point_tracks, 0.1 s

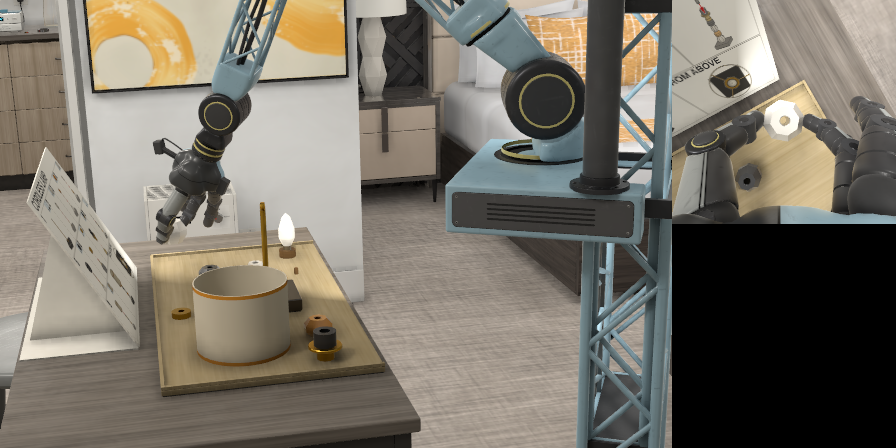R -318 5 2104, -41 78 47, 37 -33 87, 50, tips 0 -38 176, 30 94 176, 0 35 178, -30 94 176. Camera 683, -3 -96 -28
0: (194.7, 176.4, 2.048)
1: (164.6, 231.4, 2.074)
2: (182.2, 219.7, 2.135)
3: (0.000, -0.038, 0.176)
4: (0.030, 0.094, 0.176)
5: (0.000, 0.035, 0.178)
6: (-0.030, 0.094, 0.176)

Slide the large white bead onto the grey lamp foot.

0: (194.6, 165.8, 2.042)
1: (166.3, 219.8, 2.075)
2: (180.3, 210.8, 2.122)
3: (0.000, -0.031, 0.174)
5: (0.000, 0.022, 0.175)
